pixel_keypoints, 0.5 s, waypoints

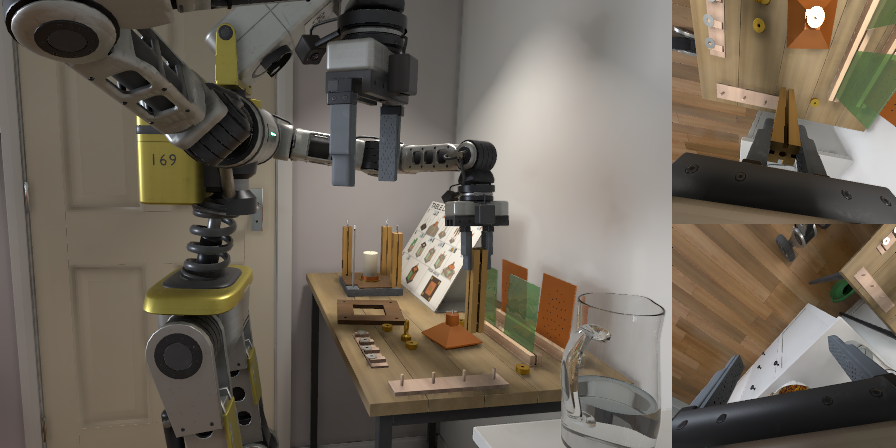R 33 -54 495, -2 99 14, 44 -12 89, 110. L 274 77 925, 1 100 0, 98 -1 18, 28. Base. Camera 1199, 2 -99 -14

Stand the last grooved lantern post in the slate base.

R534241500504423499552419499 L584413663591491661576491665 B500500500
